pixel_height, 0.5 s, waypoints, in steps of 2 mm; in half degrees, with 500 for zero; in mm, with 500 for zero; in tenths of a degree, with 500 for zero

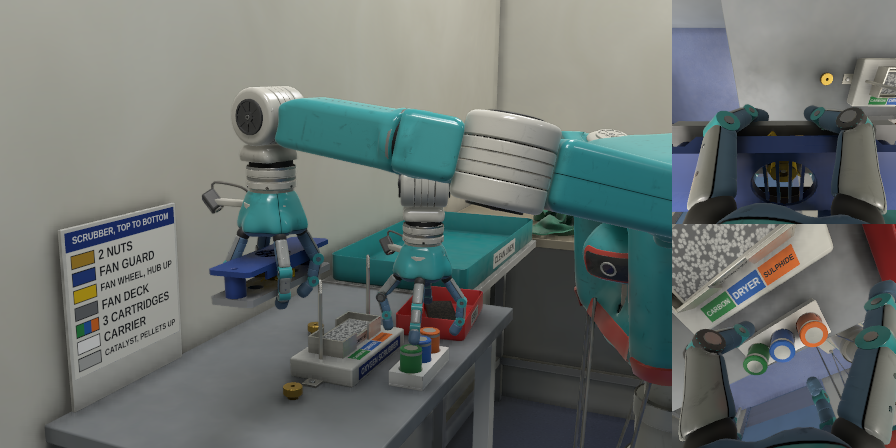R 125 377 1102, -1 100 0, 98 1 -21, 83, tips 0 -48 123, 96 0 109, 0 48 123, -96 0 109. L -78 267 910, 0 100 0, -31 0 95, 60, tips 0 37 122, 31 0 121, 0 -37 121, -36 0 121. Base. Camera 1251, 0 20 98, 100 1 0

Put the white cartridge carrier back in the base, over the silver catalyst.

R419348418500496499484t500509500i499500500m500492500r500500500 L273290492500500500485t500485496i486508496m495514497r520508495 B500500500
